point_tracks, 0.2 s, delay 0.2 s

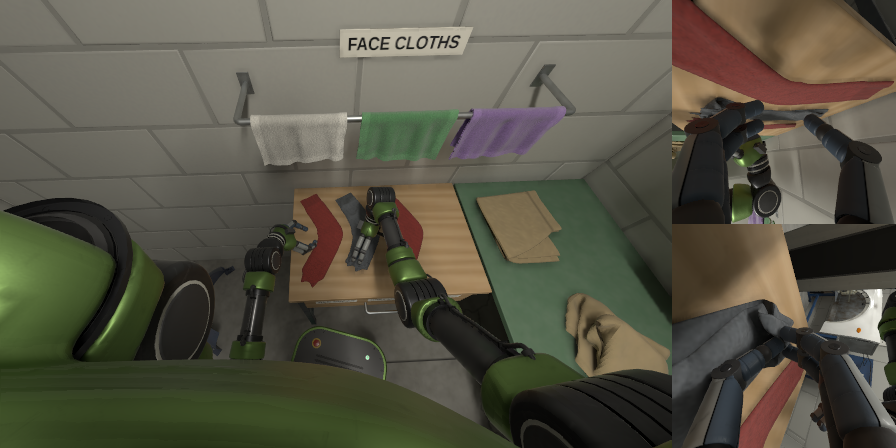R 77 124 851, -37 93 7, -23 -2 -97, 0, tips 0 -8 145, 12 4 147, -12 4 147. L -99 44 845, 57 2 82, -44 -83 33, 44, tips 0 31 145, 12 -30 146, -12 -30 146. Base. Head 14 60. Camera 1637, 0 -50 -87
0: (369.4, 226.7, 0.842)
1: (357.0, 257.5, 0.860)
2: (356.3, 258.2, 0.841)
3: (0.000, -0.008, 0.145)
4: (0.012, 0.004, 0.147)
5: (-0.012, 0.004, 0.147)
10: (281.7, 236.4, 0.747)
11: (303.6, 227.9, 0.856)
12: (310.9, 243.2, 0.835)
13: (0.000, 0.031, 0.145)
14: (0.012, -0.030, 0.146)
15: (-0.012, -0.030, 0.146)
base: (0.000, 0.000, 0.000)
head: (0.243, 1.046)

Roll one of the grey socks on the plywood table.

0: (369.9, 226.0, 0.857)
1: (357.6, 256.4, 0.872)
2: (356.9, 256.9, 0.852)
3: (0.000, 0.017, 0.130)
4: (0.012, -0.017, 0.135)
5: (-0.012, -0.016, 0.135)
10: (281.7, 236.4, 0.747)
11: (303.6, 227.8, 0.856)
12: (310.9, 243.3, 0.835)
13: (0.000, 0.032, 0.145)
14: (0.012, -0.030, 0.147)
